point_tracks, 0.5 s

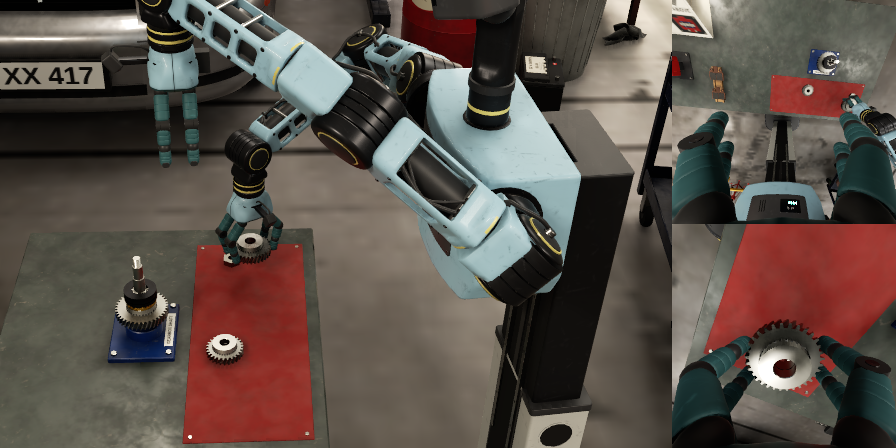R -170 43 1975, -3 80 59, -83 31 -46, 67, tips 19 -41 131, 19 42 131, -19 41 131, -19 -40 131. L -220 -129 1383, -3 81 59, -16 -59 80, 112, tips 19 66 131, 19 -66 131, -19 -66 131, -19 66 131. Base. Camera 1278, 3 -81 -59
0: (248.2, 195.2, 1.903)
1: (268.2, 238.0, 1.995)
2: (230.2, 251.8, 1.955)
3: (0.019, -0.041, 0.131)
4: (0.019, 0.042, 0.131)
5: (-0.019, 0.041, 0.131)
6: (-0.019, -0.040, 0.131)
10: (170.9, 52.1, 1.312)
11: (175.6, 107.1, 1.435)
12: (178.5, 155.7, 1.331)
13: (0.019, 0.066, 0.131)
14: (0.019, -0.066, 0.131)
15: (-0.019, -0.066, 0.131)
16: (-0.019, 0.066, 0.131)
base: (0.000, 0.000, 0.000)

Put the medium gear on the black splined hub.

0: (201.8, 180.3, 1.792)
1: (222.0, 227.5, 1.880)
2: (187.6, 239.6, 1.847)
3: (0.019, -0.017, 0.126)
4: (0.019, 0.002, 0.121)
5: (-0.019, 0.004, 0.122)
6: (-0.019, -0.002, 0.121)
10: (170.5, 52.7, 1.312)
11: (175.1, 107.6, 1.435)
12: (178.0, 156.4, 1.330)
